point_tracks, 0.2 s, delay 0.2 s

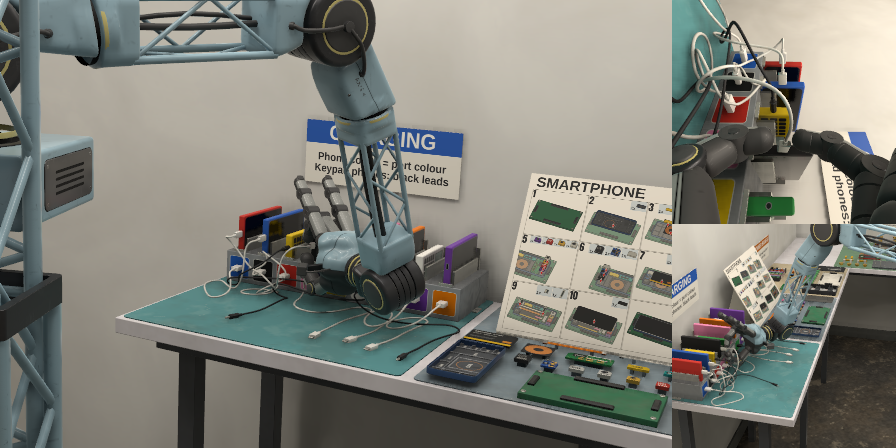R -58 42 1776, -55 -21 81, 8 -98 -19, 17, tips 0 -22 157, 30 125 157, 0 18 160, -30 125 157. Camera 495, 5 -98 -20
0: (339.3, 260.5, 1.678)
1: (303.7, 254.9, 1.779)
2: (305.2, 235.7, 1.772)
3: (0.000, -0.022, 0.157)
4: (0.030, 0.125, 0.157)
5: (0.000, 0.018, 0.160)
6: (-0.030, 0.125, 0.157)

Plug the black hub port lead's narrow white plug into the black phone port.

0: (336.9, 261.0, 1.679)
1: (302.3, 254.1, 1.781)
2: (303.7, 236.1, 1.773)
3: (0.000, -0.021, 0.157)
6: (-0.030, 0.124, 0.157)
